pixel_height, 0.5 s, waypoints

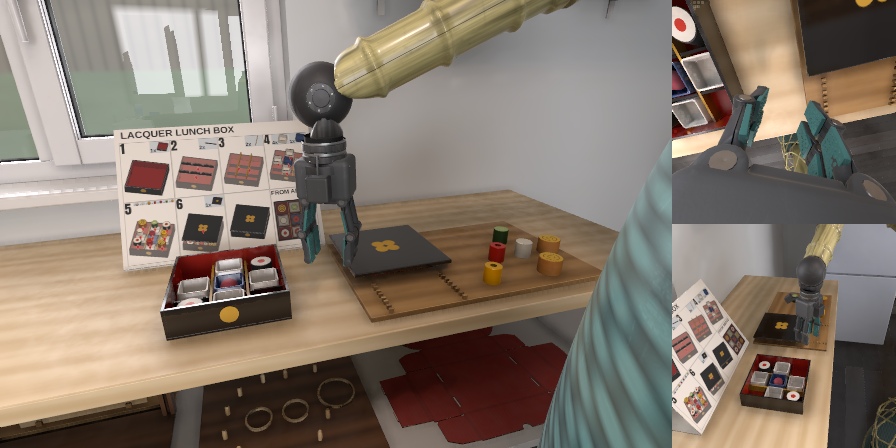R -15 252 544, 3 100 3, 97 -2 -25, 50. Base. Camera 356, -1 36 93, 100 3 0

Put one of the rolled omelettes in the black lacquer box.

R447237103491472500500 B500500500
